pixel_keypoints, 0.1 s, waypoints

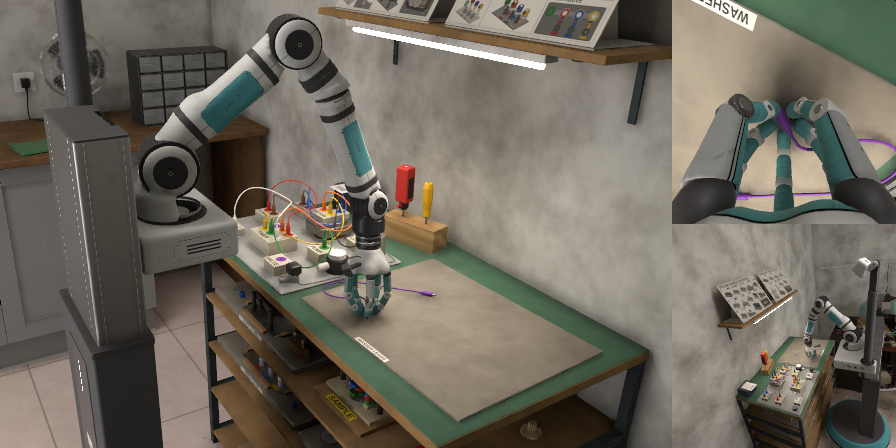R 73 199 1598, -1 98 21, -8 -21 98, 24, tips 0 -21 146, 18 -6 147, 11 16 147, -12 16 147, -17 -6 147. Base. Camera 817, 2 -92 -38

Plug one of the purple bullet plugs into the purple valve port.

R531552499531628502529621496t500499500i493503499m495493499r505494499l507502499 B500500500
